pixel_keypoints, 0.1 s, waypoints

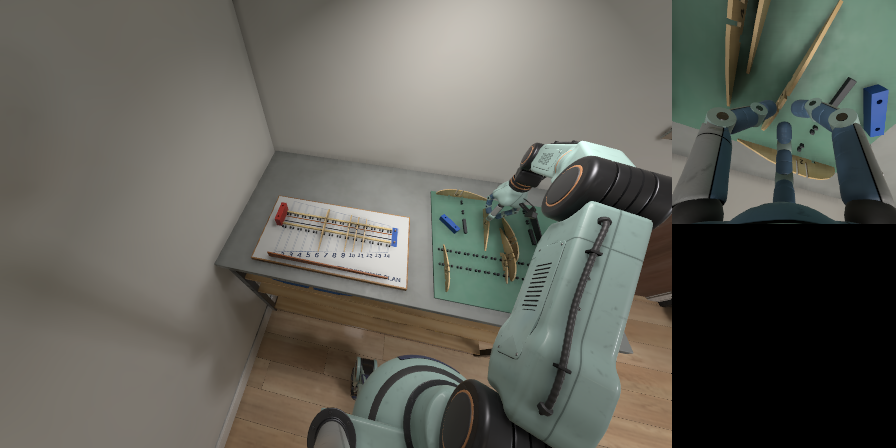R 569 -34 813, 4 56 83, -95 -23 21, 20, tips 0 -18 146, 15 9 146, -16 9 147. Base. Camera 737, 0 -54 -84

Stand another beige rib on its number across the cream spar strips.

R675452501659486503650484500t500500500i500500500m500500499 B500500500
